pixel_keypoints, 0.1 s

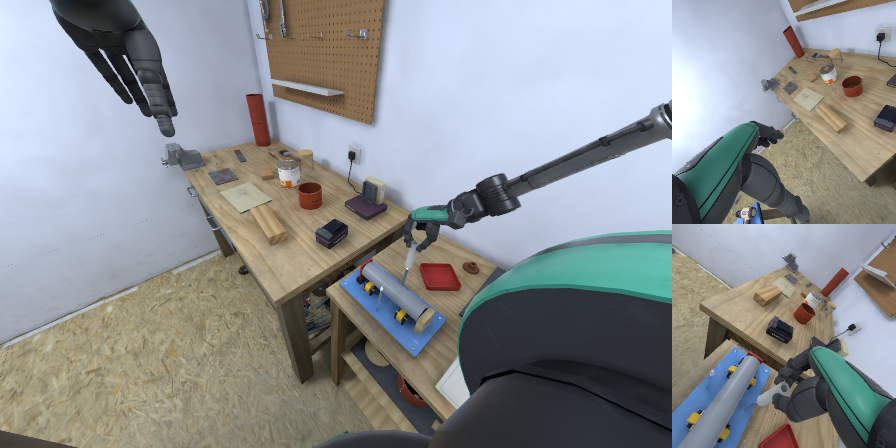R 207 53 586, -7 79 61, -64 -50 58, 11, tips 15 33 124, 23 58 126, 6 60 125, -10 43 56, -22 41 51. L -241 -153 318, -1 78 62, 50 54 -68, 96, tips 15 12 123, 21 -106 124, 4 -106 125, -13 -107 122, -28 -104 102. Base. Head -30 38. Camera 625, 0 -78 -62

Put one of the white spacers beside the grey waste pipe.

R591476510580535514574529503t503517494i498487495m500495499r500500500l500500501 L280162500
